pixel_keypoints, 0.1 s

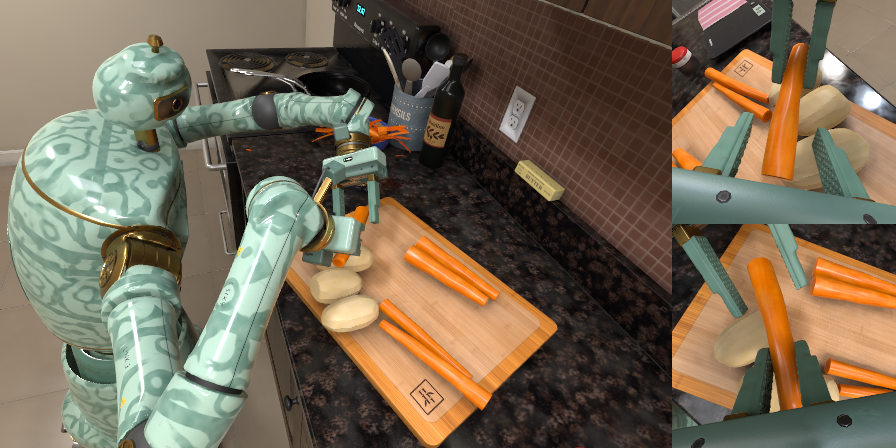R 17 36 652, 39 23 89, 90 9 -42, 22. L 38 -8 702, 4 97 -23, -87 15 47, 56. Camera 594, 9 -75 -66

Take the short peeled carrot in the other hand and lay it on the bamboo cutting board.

R478507499504529493515531506 L517398500511493487528489513
